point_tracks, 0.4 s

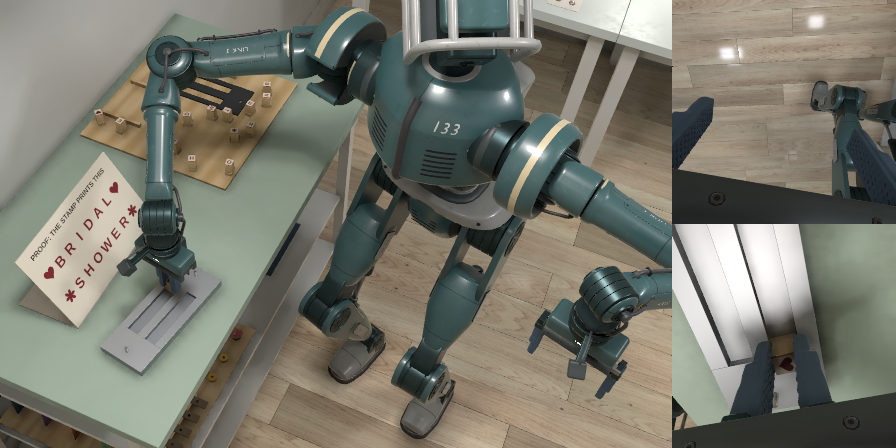R -329 117 1681, -6 61 79, -84 -45 29, 17. L 359 222 1311, -5 61 79, -78 -52 35, 110. Base. Camera 1456, 5 -61 -79
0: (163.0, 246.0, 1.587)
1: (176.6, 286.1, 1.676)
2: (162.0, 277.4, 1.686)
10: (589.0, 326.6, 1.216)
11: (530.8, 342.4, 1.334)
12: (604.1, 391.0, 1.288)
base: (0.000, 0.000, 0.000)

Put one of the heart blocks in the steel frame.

0: (162.7, 246.9, 1.588)
1: (173.3, 284.8, 1.680)
2: (165.4, 280.1, 1.686)
10: (589.1, 326.5, 1.216)
11: (530.8, 342.3, 1.334)
12: (604.1, 390.9, 1.288)
